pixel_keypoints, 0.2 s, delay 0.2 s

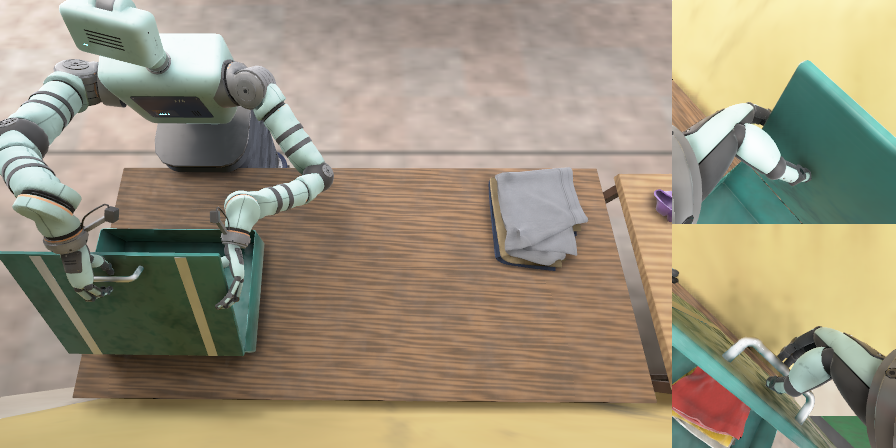R -465 114 739, 1 33 94, -1 94 -33, 22, tips 12 22 105, 18 57 105, 3 57 105. L -278 150 797, -71 68 -16, -70 -69 17, 63, tips 13 -1 104, 18 -77 105, 3 -78 105. Base. Camera 1135, -1 -33 -94

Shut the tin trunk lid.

R233565505276566506271601503t500500500i500501500m500500500 L414543500362582499385619500t503498500i500500500m500500500 B500500500
